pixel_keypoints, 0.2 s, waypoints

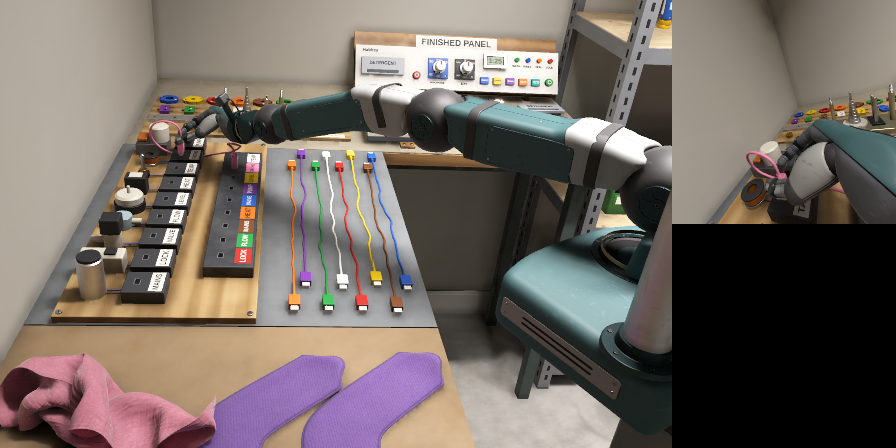R -318 -183 1365, -90 39 19, -6 -56 82, 12, tips 16 28 125, 16 66 126, 7 44 69. Base. Camera 608, 6 -87 -49

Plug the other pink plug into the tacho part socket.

R397331500346373499348361502t500499500i500501500m500500504 B500500500
